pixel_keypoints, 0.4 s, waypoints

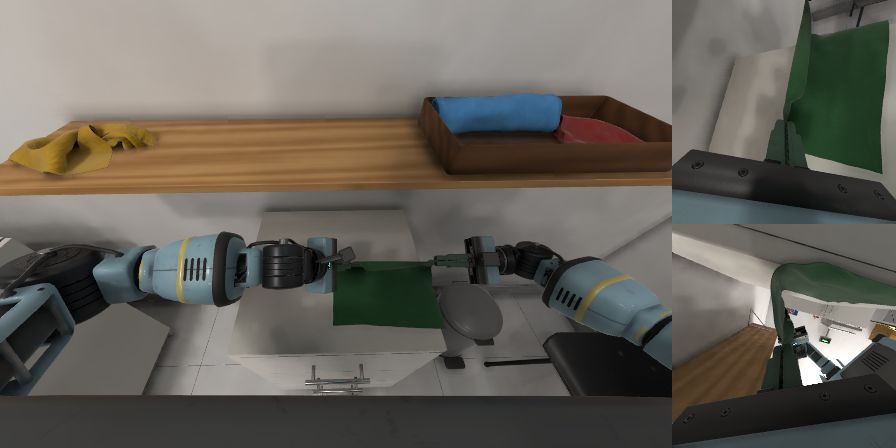R 255 90 554, -100 2 7, 0 97 -23, 2. L 23 98 558, 54 13 83, 0 99 -15, 2. Base. Head 0 49. Camera 1323, 0 -66 -75

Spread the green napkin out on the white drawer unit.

R658575472606565468606583475 L477579477508583480508565482 B500500500 E500499
